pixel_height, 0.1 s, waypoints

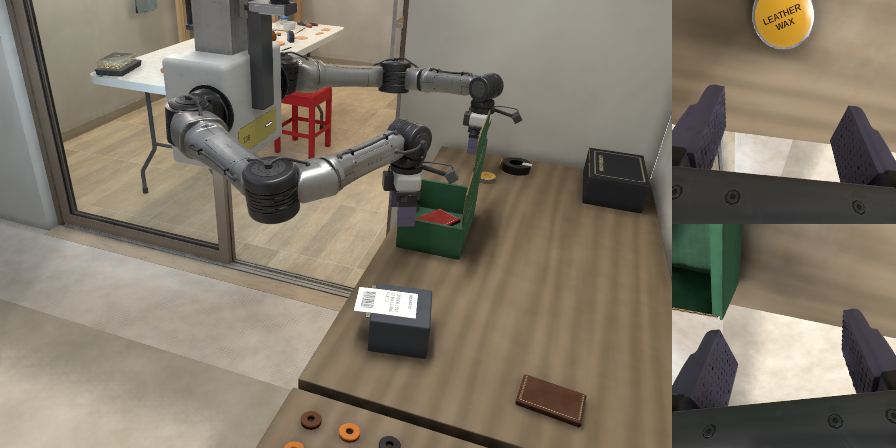R 166 608 1147, 1 100 0, 6 0 -100, 82. L 436 627 1615, -1 100 1, -36 0 -93, 82. Base. Camera 739, 1 49 87, 100 -3 0

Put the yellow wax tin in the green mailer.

R401210130500501500500 L479155075500501499500 B500500500
